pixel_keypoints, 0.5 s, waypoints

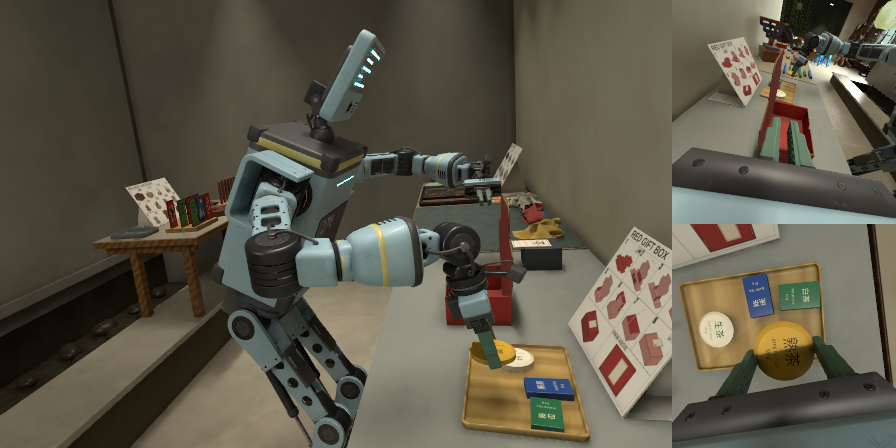R 279 224 842, 36 92 15, -22 24 -95, 76. L 455 -69 1427, -18 49 -86, -97 5 23, 11. Base. Camera 546, -11 -97 -22

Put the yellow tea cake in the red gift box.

R613543710630605693632629719 L644441500 B500500500
